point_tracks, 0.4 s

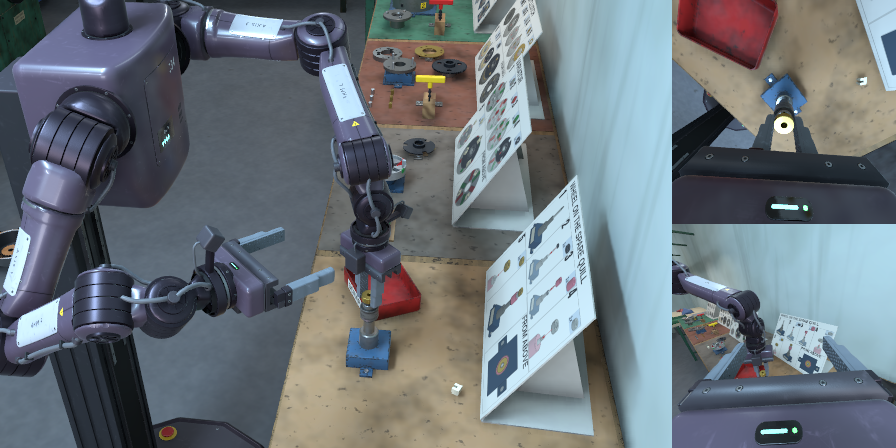R -50 45 1111, 79 -29 53, 61 45 -66, 110. L 60 129 1438, 1 82 57, 64 44 -63, 27. Base. Camera 1082, -1 -82 -57
0: (224.8, 283.3, 1.048)
1: (273.5, 233.7, 1.154)
2: (326.8, 277.5, 1.069)
10: (369.3, 240.9, 1.370)
11: (376.9, 300.6, 1.423)
12: (359.7, 287.9, 1.453)
base: (0.000, 0.000, 0.000)

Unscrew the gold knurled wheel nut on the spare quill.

0: (225.1, 283.6, 1.048)
1: (273.8, 234.0, 1.154)
2: (327.2, 277.7, 1.068)
10: (369.6, 241.0, 1.369)
11: (374.2, 294.1, 1.438)
12: (363.2, 294.3, 1.438)
